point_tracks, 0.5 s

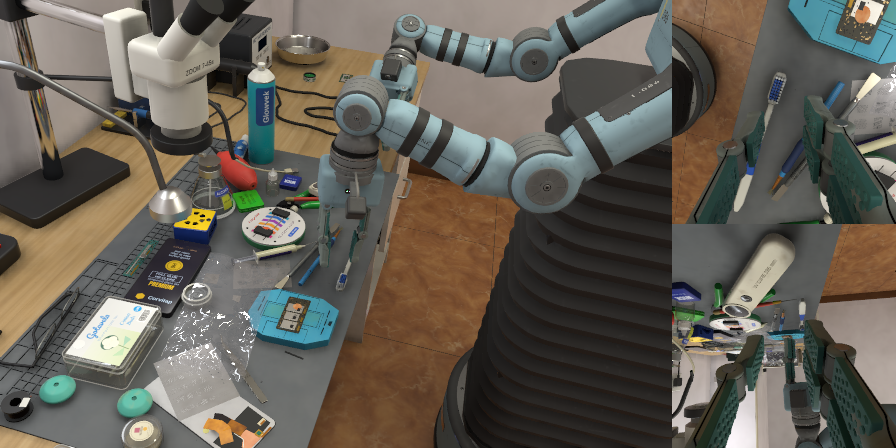R 72 -164 1066, -30 90 -33, 94 22 -27, 33. L 6 37 861, -11 79 60, -99 -4 -13, 32. Camera 594, 8 -80 -59
0: (392.1, 79.9, 1.105)
1: (360.7, 130.9, 1.073)
2: (388.4, 136.0, 1.059)
10: (349.1, 179.8, 0.790)
11: (321.3, 247.3, 0.858)
12: (356.3, 248.6, 0.865)

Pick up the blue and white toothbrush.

0: (391.1, 80.3, 1.093)
1: (359.0, 129.7, 1.054)
2: (387.2, 135.9, 1.043)
10: (357.4, 171.8, 0.808)
11: (332.3, 235.9, 0.883)
12: (365.9, 242.9, 0.876)
